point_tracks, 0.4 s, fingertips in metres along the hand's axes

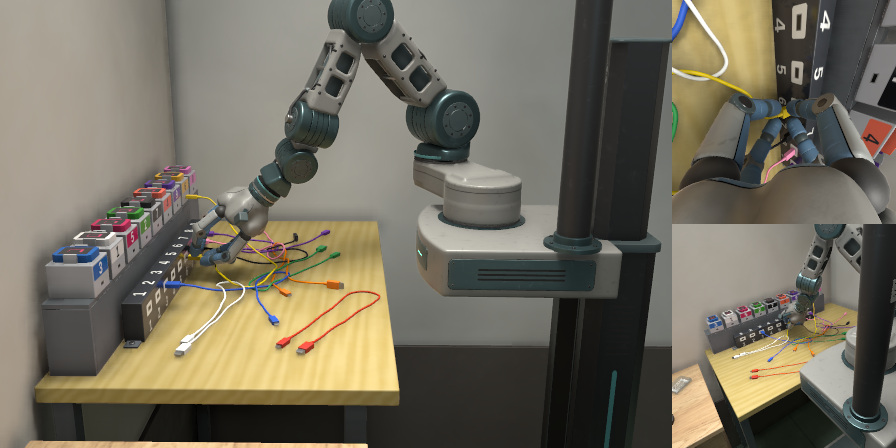R -258 55 1380, -70 67 23, -46 -68 57, 18, tips 0 -18 157, 18 0 157, 0 19 157, -18 0 158. Base. Camera 479, 0 -96 -27
0: (244.4, 209.5, 1.352)
1: (206.5, 257.7, 1.370)
2: (199.7, 244.1, 1.391)
3 thumb: (0.000, -0.018, 0.157)
4 index: (0.018, 0.000, 0.157)
5 middle: (0.000, 0.019, 0.157)
6 ring: (-0.018, 0.000, 0.158)
base: (0.000, 0.000, 0.000)

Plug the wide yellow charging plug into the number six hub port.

0: (243.7, 209.1, 1.355)
1: (204.2, 254.5, 1.375)
2: (200.3, 247.0, 1.387)
3 thumb: (0.000, -0.008, 0.154)
4 index: (0.002, 0.000, 0.151)
5 middle: (0.000, 0.004, 0.151)
6 ring: (-0.003, 0.000, 0.151)
